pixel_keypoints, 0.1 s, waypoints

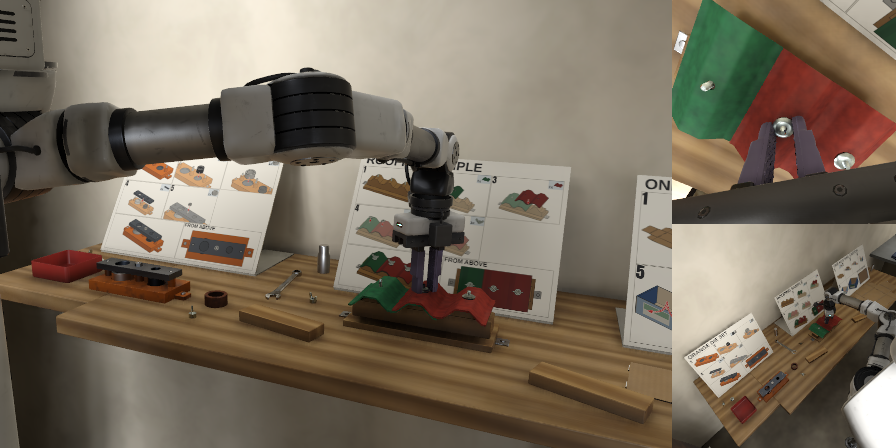R 149 102 987, -4 97 22, 92 -5 39, 18. Base. Camera 396, 3 -97 -22

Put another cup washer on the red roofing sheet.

R592486501573591497601587503 B500500500
